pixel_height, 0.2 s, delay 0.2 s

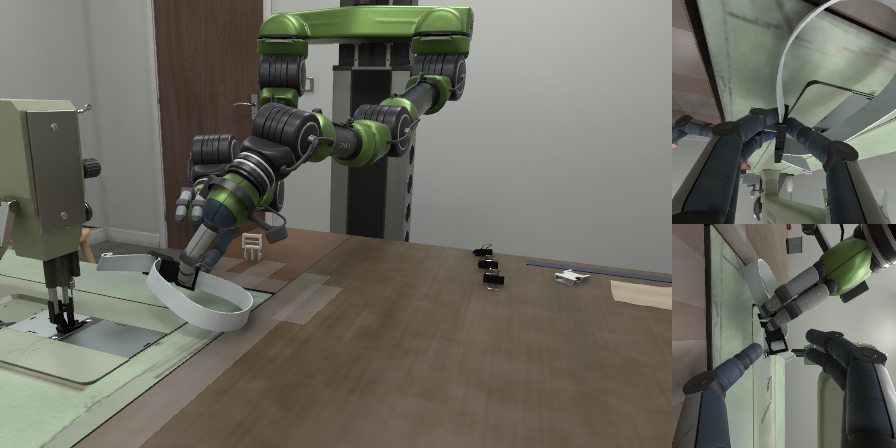R -214 205 720, 5 14 -99, 4 -99 -14, 47, tips 0 -33 145, 12 32 146, -12 32 146. L -194 233 639, -53 85 2, -13 -6 -99, 1, tips 0 8 144, 12 -8 146, -12 -13 147. Camera 280, 1 24 97, 100 -3 0

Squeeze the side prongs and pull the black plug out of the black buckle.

R182246067503492504501t500500499i500500500m500500500 L195262058525492519499t500480489i500515492m500519492
